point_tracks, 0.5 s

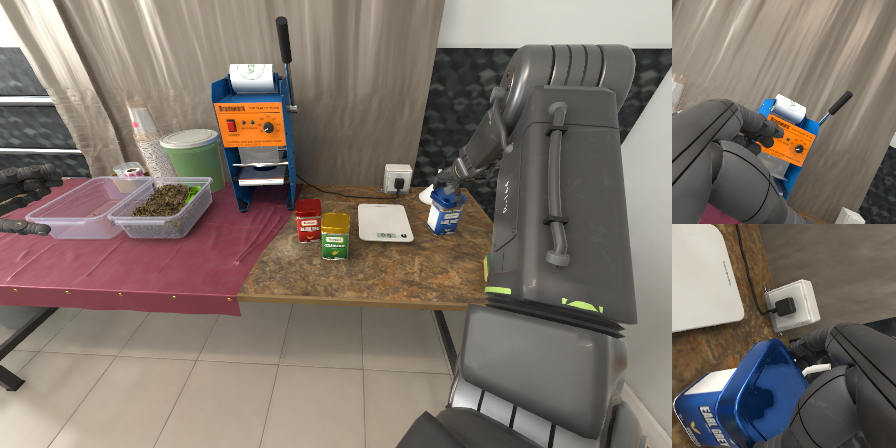R 324 -80 745, 35 63 69, -38 -58 72, 75, tips 13 -3 104, 21 85 104, 5 85 105, -8 36 47, -18 35 43. L -376 -33 333, 86 -15 49, 40 79 -45, 81, tips 13 10 103, 18 -89 104, 3 -89 105, -11 -90 102, -24 -88 86. Camera 514, 0 -82 -57
0: (445.2, 162.0, 0.662)
1: (459.8, 203.8, 0.711)
2: (436.8, 187.0, 0.780)
3: (0.013, -0.003, 0.104)
4: (0.021, 0.085, 0.104)
5: (0.005, 0.085, 0.105)
6: (-0.008, 0.036, 0.047)
7: (-0.018, 0.035, 0.043)
10: (-118.0, 209.4, 0.274)
11: (37.9, 229.1, 0.311)
12: (46.5, 170.2, 0.356)
13: (0.013, 0.010, 0.103)
14: (0.018, -0.089, 0.104)
15: (0.003, -0.089, 0.105)
16: (-0.011, -0.090, 0.102)
17: (-0.024, -0.088, 0.086)

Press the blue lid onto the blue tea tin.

0: (445.3, 156.4, 0.711)
1: (457.2, 196.2, 0.757)
2: (443.7, 182.1, 0.818)
3: (0.015, 0.035, 0.101)
4: (0.018, 0.061, 0.105)
5: (0.004, 0.066, 0.104)
6: (-0.008, 0.035, 0.048)
7: (-0.018, 0.034, 0.043)
10: (-117.4, 209.4, 0.274)
11: (38.2, 229.1, 0.311)
12: (46.7, 170.2, 0.356)
